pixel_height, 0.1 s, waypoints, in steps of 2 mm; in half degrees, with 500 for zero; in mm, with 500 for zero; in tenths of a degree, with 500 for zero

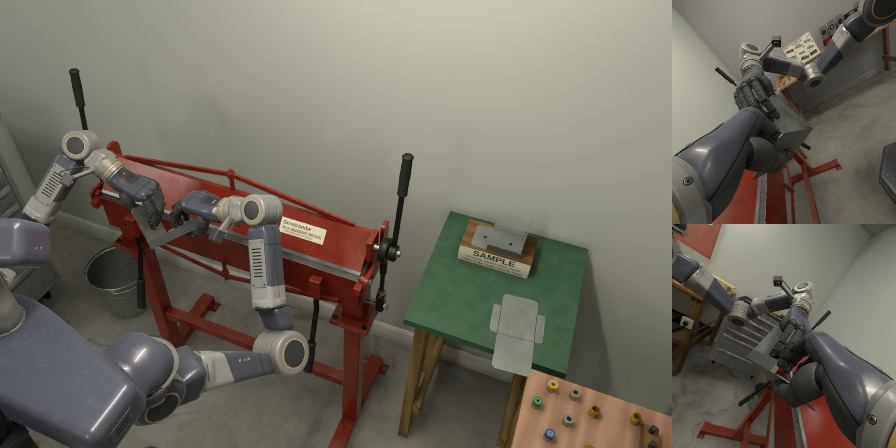R -349 953 977, -51 85 13, -74 -51 44, 21, tips 17 28 124, 21 65 126, 5 63 125, -14 60 121, -28 62 110. L -436 970 1009, 24 95 -23, -90 30 31, 0, tips 18 -42 123, 18 -54 126, 3 -50 126, -12 -46 120, -28 -49 109. Base. Camera 1945, 0 69 72, 100 0 0

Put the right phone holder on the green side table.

R200233496509510521512t498495500i500505500m499507500r501508500l501510499 L150223488501500501500t500473486i502520491m501507496r500501500l500500500 B500500500
